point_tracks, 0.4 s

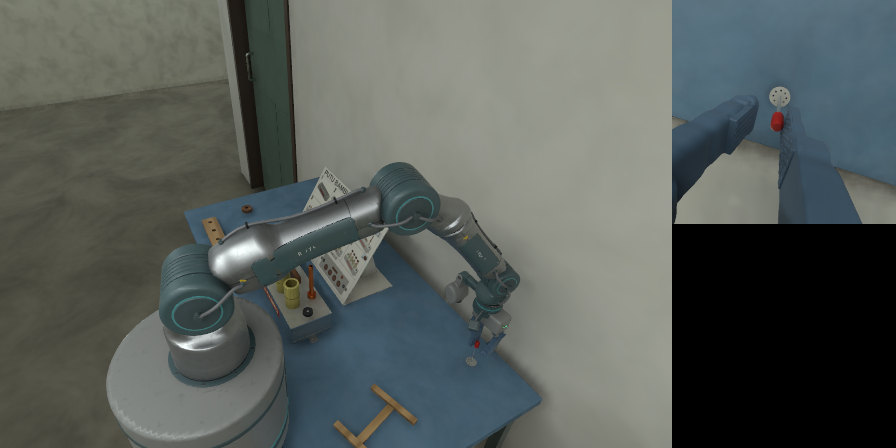R 379 320 1126, -1 80 60, -53 -51 68, 26. Base. Camera 1009, 1 -80 -60
0: (484.5, 311.0, 1.055)
1: (481.2, 346.9, 1.111)
2: (468.3, 335.0, 1.142)
base: (0.000, 0.000, 0.000)

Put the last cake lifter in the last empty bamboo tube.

0: (484.4, 310.9, 1.055)
1: (477.4, 343.4, 1.120)
2: (471.8, 338.2, 1.133)
